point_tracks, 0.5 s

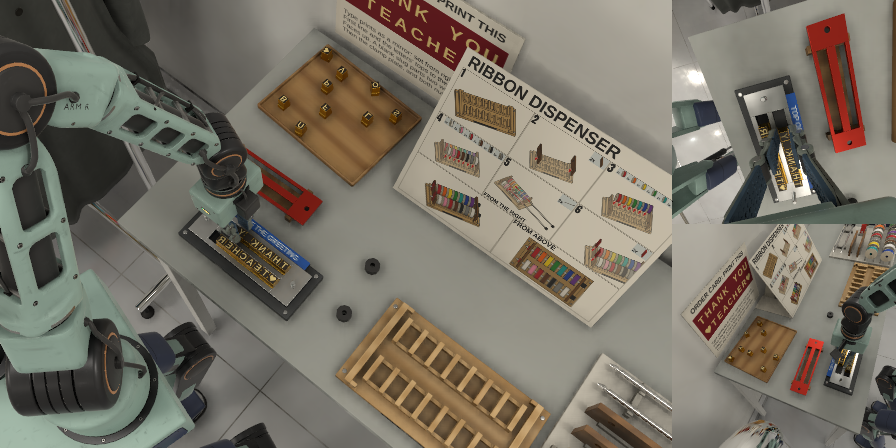R -166 4 1157, -2 38 92, 62 -72 31, 18. Camera 1129, 3 -39 -92
0: (228.9, 195.9, 1.046)
1: (229.8, 233.7, 1.151)
2: (244.8, 217.5, 1.163)

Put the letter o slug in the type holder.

0: (259.6, 150.4, 1.051)
1: (260.3, 194.1, 1.154)
2: (273.0, 174.5, 1.169)
